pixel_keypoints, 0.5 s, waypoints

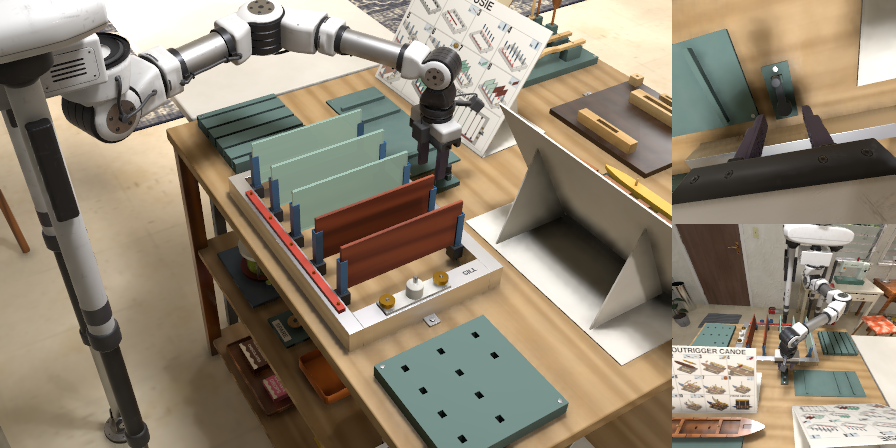R 196 -120 1565, 0 76 65, 50 56 -66, 49. Base. Camera 992, 0 -76 -65

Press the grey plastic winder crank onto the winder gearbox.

R597360514584421511601443516 B500500500
